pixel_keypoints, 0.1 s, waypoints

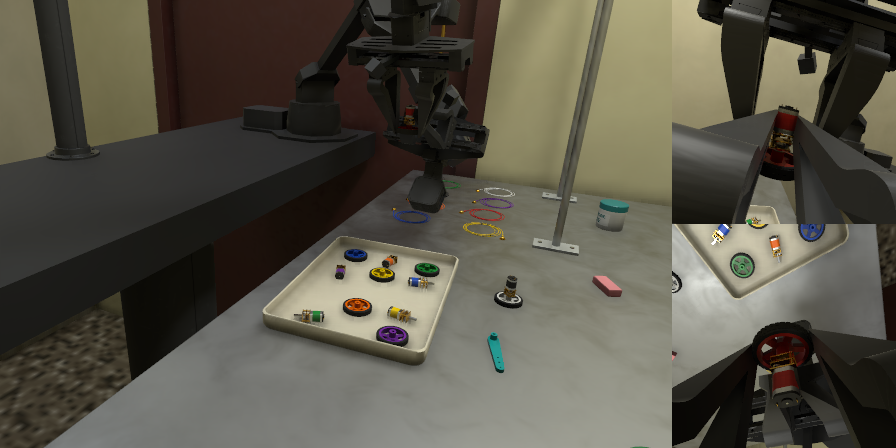R 95 -128 630, 12 83 54, -83 -22 52, 33. L 99 -139 632, -49 -7 -87, -84 -22 50, 11. Camera 296, 4 -94 -35

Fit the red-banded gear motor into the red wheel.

R569206499588354505558348497 L602370501562336503589342498
